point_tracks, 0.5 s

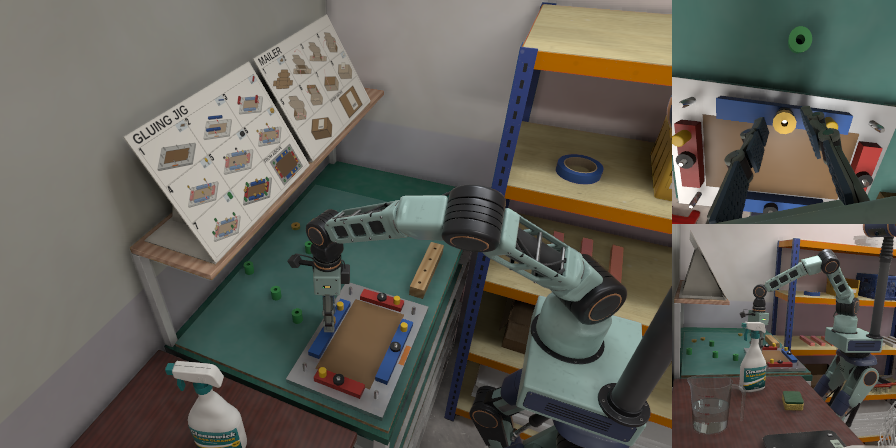R -16 231 1218, 2 79 62, 3 -62 79, 46. Base. Camera 1010, -3 -79 -62
0: (327.2, 280.9, 1.144)
1: (327.9, 325.5, 1.192)
2: (329.1, 305.2, 1.244)
base: (0.000, 0.000, 0.000)

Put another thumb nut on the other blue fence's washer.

0: (327.2, 255.0, 1.170)
1: (335.2, 298.5, 1.220)
2: (327.8, 280.5, 1.271)
